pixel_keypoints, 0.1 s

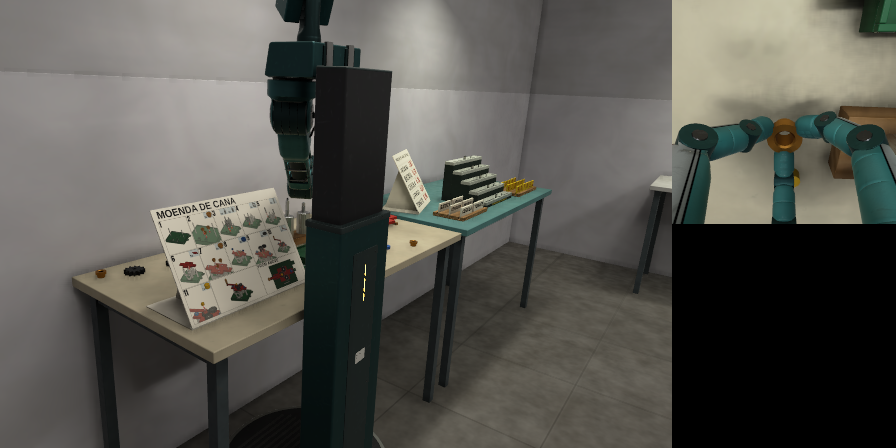R -39 1 1969, -4 96 27, -93 6 -37, 22, tips 0 -19 151, 17 10 151, -17 10 151. Base. Camera 576, 4 -96 -27

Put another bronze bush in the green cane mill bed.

R490451499492495497486495500t500527484i466480474m534480473 B500500500
